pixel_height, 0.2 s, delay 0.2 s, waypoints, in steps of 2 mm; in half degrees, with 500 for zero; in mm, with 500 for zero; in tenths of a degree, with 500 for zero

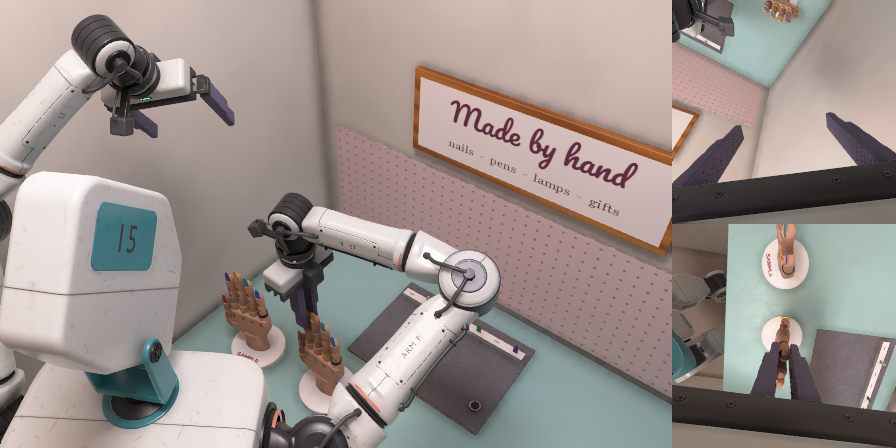R -109 906 722, 0 100 0, 66 0 75, 16. L -280 551 862, 15 82 55, -99 15 4, 128. Base. Camera 1930, -4 68 73, 100 6 0

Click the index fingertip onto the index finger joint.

R307320505500499500484 L189122690 B500500500
